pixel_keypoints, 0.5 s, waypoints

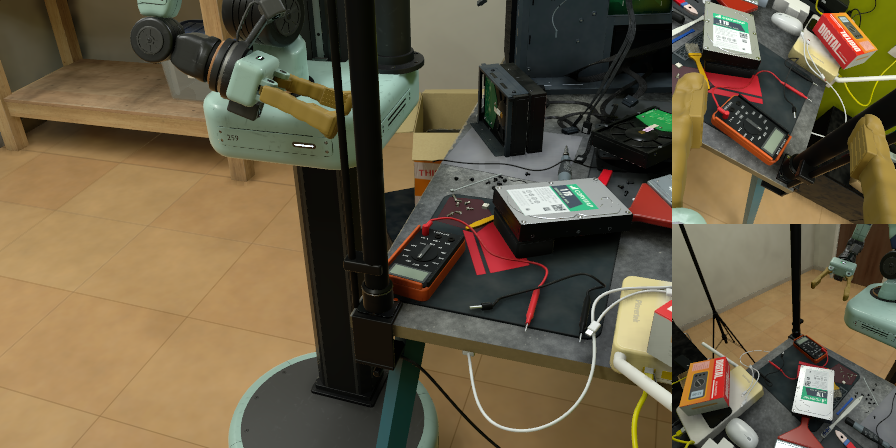R 1 -131 835, 93 38 0, -15 36 -92, 100. Camera 541, -8 -85 -53

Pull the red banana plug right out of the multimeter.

R419408571
